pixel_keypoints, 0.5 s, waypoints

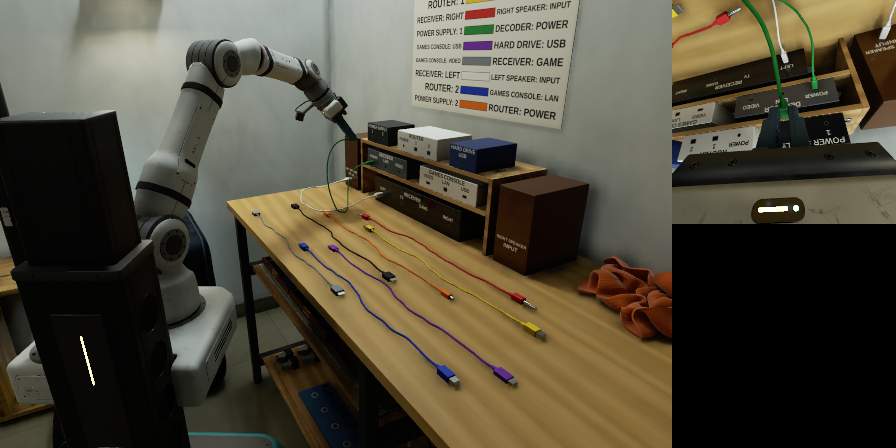R 45 -274 1412, 59 68 43, -26 -34 90, 11. Base. Camera 491, -3 -93 -36

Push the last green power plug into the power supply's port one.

R497321541520365552517363544 B500500500
